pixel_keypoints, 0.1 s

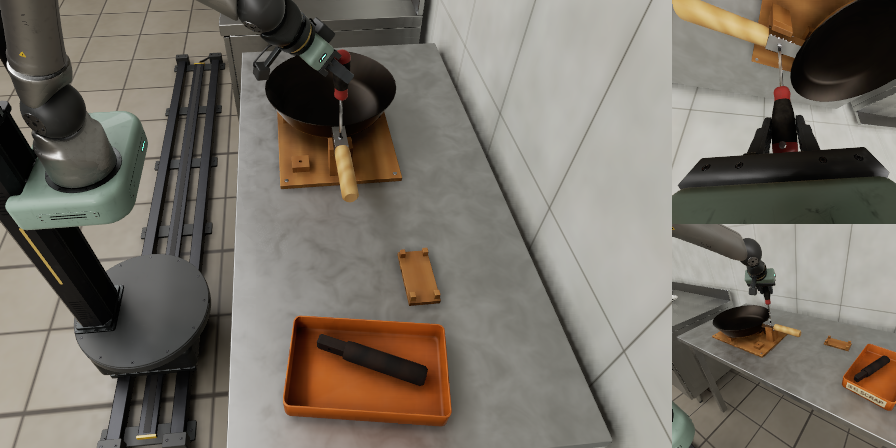R 9 -295 952, 57 21 79, -53 -64 55, 33. Base. Camera 801, 0 -65 -76

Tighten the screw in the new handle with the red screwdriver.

R463222512508282507499265503 B500500500
